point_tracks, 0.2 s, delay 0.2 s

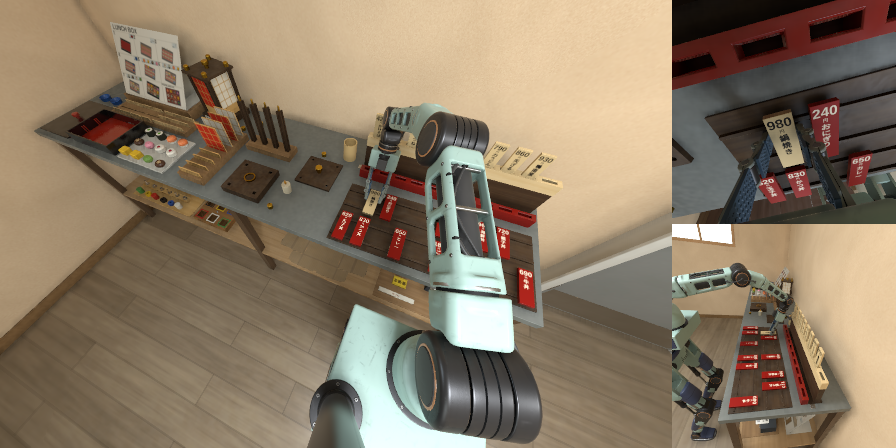R 149 -111 874, -13 77 63, 93 32 -19, 41. Base. Camera 718, 0 -53 -85
0: (381.2, 165.9, 0.798)
1: (365.7, 192.2, 0.880)
2: (380.8, 196.8, 0.868)
base: (0.000, 0.000, 0.000)

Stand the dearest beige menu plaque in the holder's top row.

0: (381.7, 163.9, 0.789)
1: (367.3, 190.9, 0.870)
2: (380.2, 194.7, 0.860)
